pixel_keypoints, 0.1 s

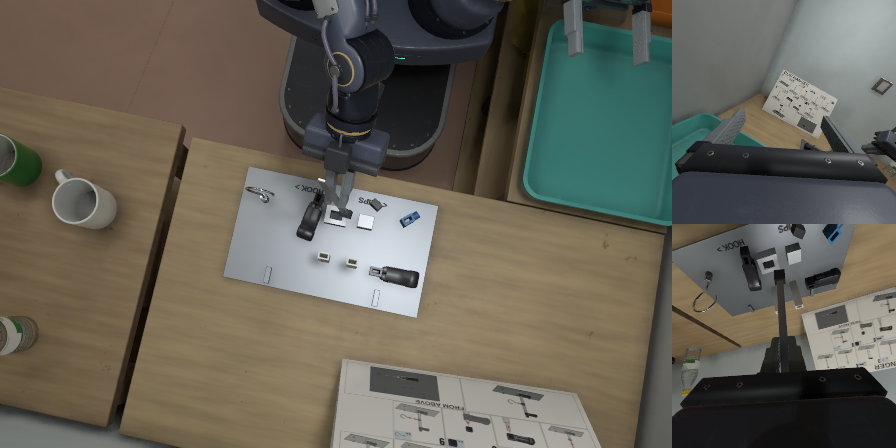R 2 -41 903, -13 73 67, 94 30 -16, 11. L 385 -244 847, 1 100 -5, -93 -1 -36, 110. Base. Camera 1104, 0 -12 -99

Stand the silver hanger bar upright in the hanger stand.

R513353511493453505507457509 L767129500 B500500500
